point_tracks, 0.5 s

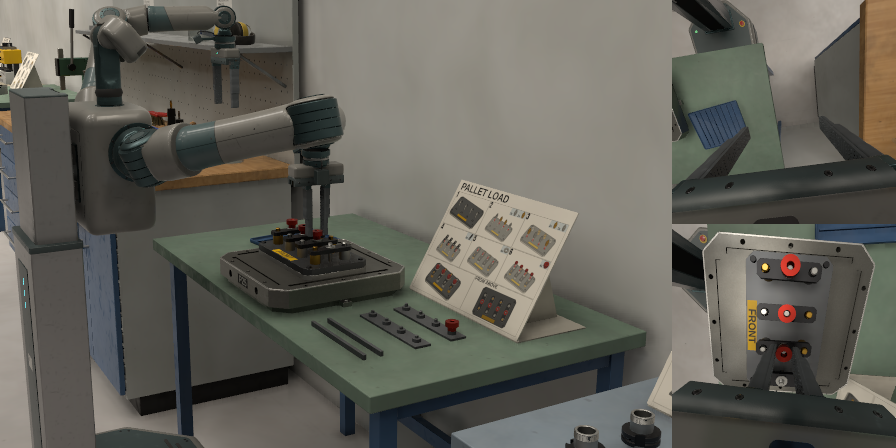R -48 16 2247, 0 97 24, 91 -10 40, 29. L -343 -382 2856, 0 97 24, -47 -21 86, 128. Base. Camera 703, 0 -97 -24
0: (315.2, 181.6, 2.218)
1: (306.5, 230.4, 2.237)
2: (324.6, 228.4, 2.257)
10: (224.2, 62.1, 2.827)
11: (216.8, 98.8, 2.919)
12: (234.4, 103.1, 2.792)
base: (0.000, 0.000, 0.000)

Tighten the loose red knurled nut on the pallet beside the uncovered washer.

0: (315.2, 181.6, 2.217)
1: (313.0, 228.8, 2.253)
2: (318.5, 230.2, 2.239)
10: (224.2, 62.0, 2.827)
11: (216.8, 98.7, 2.919)
12: (234.4, 103.0, 2.792)
